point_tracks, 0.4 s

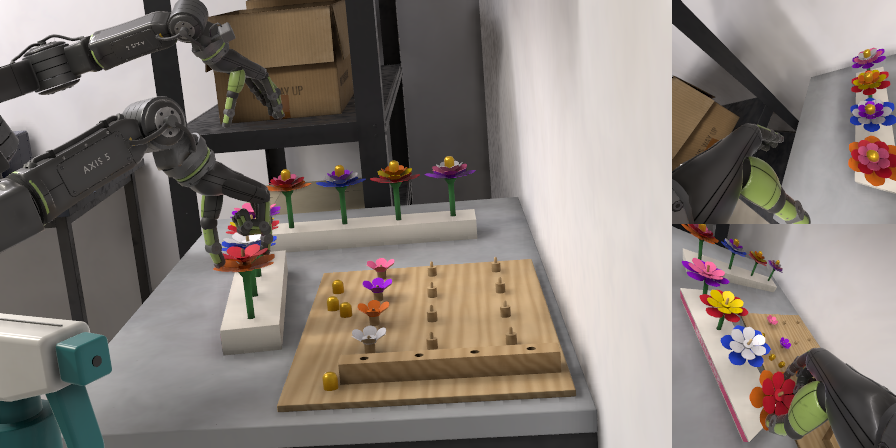R -127 37 1367, 11 96 27, 85 -23 48, 35, tips 15 12 125, 15 80 126, 7 43 71, -9 40 63, -21 40 57. L -159 -206 1933, 10 97 24, -80 22 -56, 96, tips 15 12 123, 21 -106 124, 4 -106 125, -13 -107 122, -28 -104 102. Base. Camera 482, -10 -97 -24
0: (230.2, 164.2, 1.335)
1: (223.8, 254.9, 1.354)
2: (259.7, 245.2, 1.380)
3: (0.015, 0.012, 0.125)
4: (0.015, 0.080, 0.126)
5: (0.007, 0.043, 0.071)
6: (-0.009, 0.040, 0.063)
7: (-0.021, 0.040, 0.057)
10: (244.8, 53.1, 1.904)
11: (226.3, 120.7, 1.900)
12: (277.2, 111.1, 1.965)
13: (0.015, 0.012, 0.123)
14: (0.021, -0.106, 0.124)
15: (0.004, -0.106, 0.125)
16: (-0.013, -0.107, 0.122)
17: (-0.028, -0.104, 0.102)
base: (0.000, 0.000, 0.000)

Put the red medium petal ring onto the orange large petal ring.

0: (230.8, 164.3, 1.335)
1: (224.0, 255.1, 1.354)
2: (261.2, 245.0, 1.381)
3: (0.015, 0.009, 0.125)
4: (0.015, 0.082, 0.126)
6: (-0.010, 0.040, 0.063)
10: (244.9, 53.1, 1.904)
11: (226.4, 120.7, 1.900)
12: (277.3, 111.1, 1.965)
